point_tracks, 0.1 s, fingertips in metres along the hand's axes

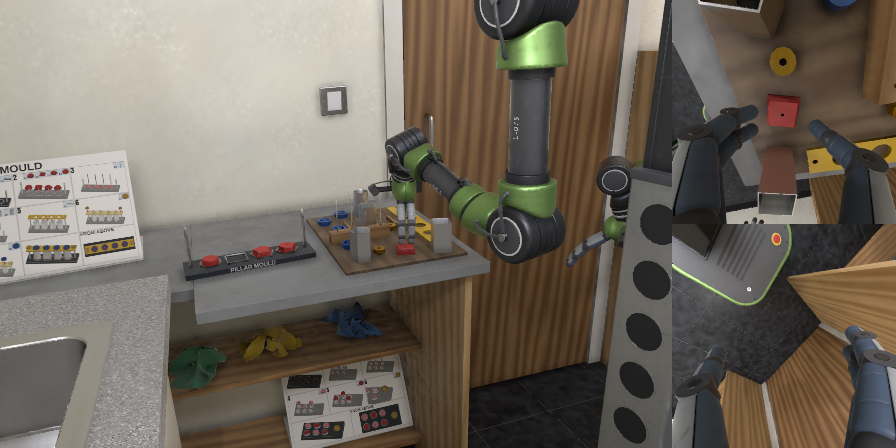R 629 110 1266, -20 86 48, -89 -37 28, 126, tips 0 -75 146, 12 74 147, -12 74 147. L 167 20 1317, 5 94 33, 1 -33 94, 56, tips 0 36 145, 12 -36 147, -12 -36 147. Base. Camera 1384, -6 -94 -33
0: (625.8, 226.5, 1.209)
1: (634.7, 282.2, 1.246)
2: (571.0, 258.0, 1.287)
3 thumb: (0.000, -0.075, 0.146)
4 index: (0.012, 0.074, 0.147)
5 middle: (-0.012, 0.074, 0.147)
10: (402.9, 184.0, 1.277)
11: (401.7, 226.1, 1.353)
12: (405.0, 236.8, 1.282)
13 thumb: (0.000, 0.036, 0.145)
14 index: (0.012, -0.036, 0.147)
15 middle: (-0.012, -0.036, 0.147)
base: (0.000, 0.000, 0.000)

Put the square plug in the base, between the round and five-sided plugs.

0: (625.7, 226.5, 1.209)
1: (634.6, 282.2, 1.246)
2: (570.9, 258.0, 1.287)
10: (403.7, 184.9, 1.277)
11: (402.5, 226.9, 1.354)
12: (405.9, 237.8, 1.282)
13 thumb: (0.000, 0.037, 0.145)
